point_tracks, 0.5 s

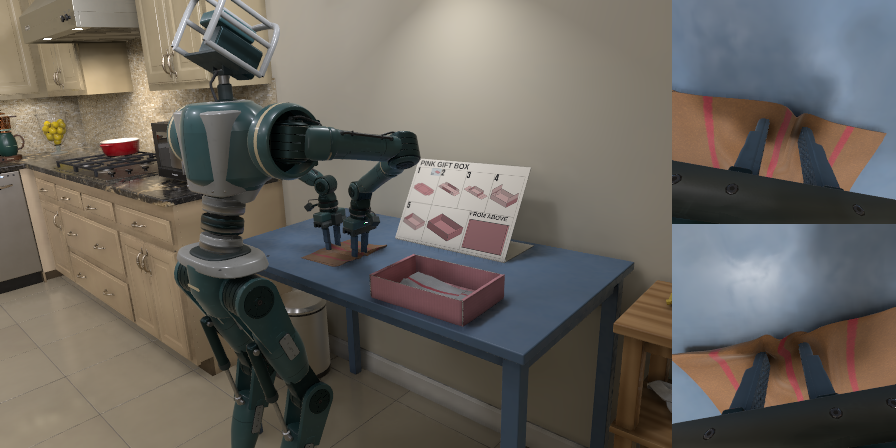R 76 90 1698, 0 94 35, -72 24 -65, 33. L -10 71 1784, 12 97 23, 73 -24 64, 33. Base. Camera 1374, -7 -96 -28
0: (359.0, 216.0, 1.657)
1: (363.9, 248.4, 1.715)
2: (352.7, 252.8, 1.681)
10: (328.0, 209.8, 1.757)
11: (337.8, 241.7, 1.801)
12: (326.5, 245.8, 1.767)
base: (0.000, 0.000, 0.000)

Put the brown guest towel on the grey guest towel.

0: (359.4, 217.6, 1.657)
1: (363.8, 250.2, 1.714)
2: (353.7, 254.1, 1.684)
10: (327.8, 211.1, 1.759)
11: (336.9, 243.3, 1.801)
12: (327.0, 246.9, 1.771)
